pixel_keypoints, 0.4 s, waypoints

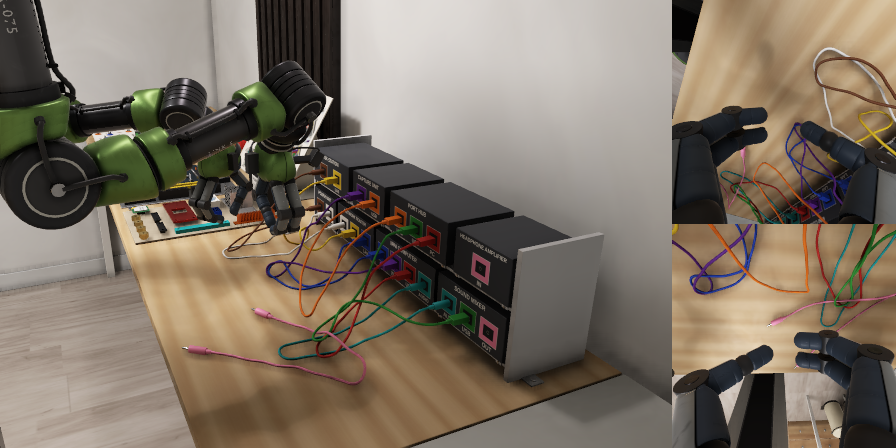R -98 11 1000, 0 95 31, 52 27 -81, 21, tips 0 -19 129, 12 18 130, -12 18 131. L -213 -11 1175, 3 94 34, 58 -29 76, 32, tips 0 25 130, 12 -24 131, -12 -24 131. Base. Camera 1305, 0 -93 -36

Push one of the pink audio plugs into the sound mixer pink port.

R426435506429531513424545509t500500500i500500500m500500500 L383400499400484501377497497t500500500i500500500m500500500 B500500500
